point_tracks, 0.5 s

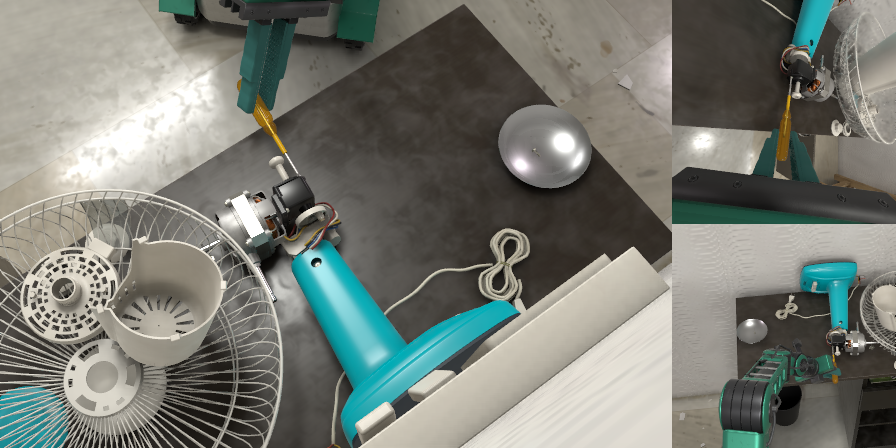R -101 -158 961, -24 81 54, -73 21 -65, 20. Camera 901, 0 -35 -94
0: (274.5, 8.4, 0.897)
1: (267.8, 97.2, 0.974)
2: (243.1, 100.6, 0.948)

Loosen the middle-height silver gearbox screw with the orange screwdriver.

0: (311.3, 23.8, 0.963)
1: (261.2, 104.2, 0.972)
2: (255.8, 99.1, 0.953)
